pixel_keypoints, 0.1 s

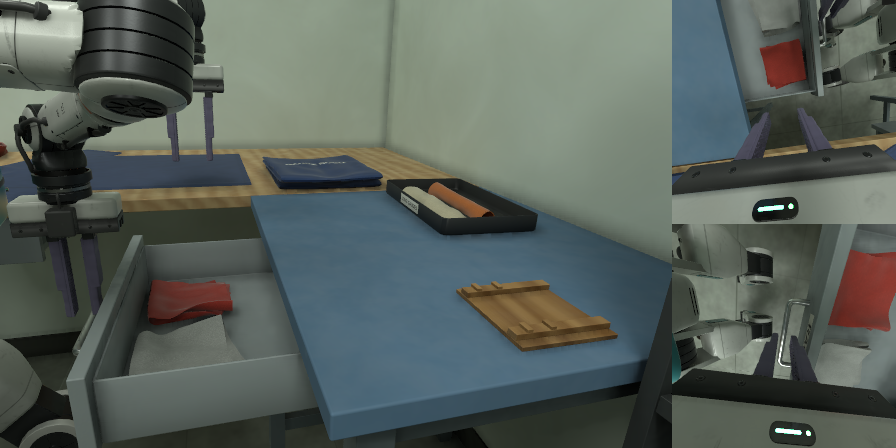R -374 120 655, -3 95 31, 96 -6 27, 22. L -277 -134 854, 0 98 21, -97 5 -25, 51. Base. Camera 1087, 3 -95 -31

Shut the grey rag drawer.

R239521507236636507266631507 L353299500 B500500500
